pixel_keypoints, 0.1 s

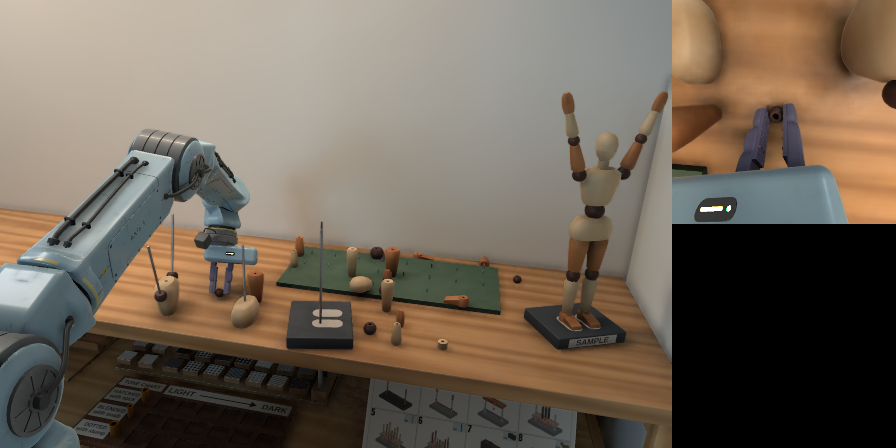R -246 130 1141, -7 98 -16, -100 -8 -5, 17. Camera 541, 2 -94 -34

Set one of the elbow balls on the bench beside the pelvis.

R387510503388597501373595501
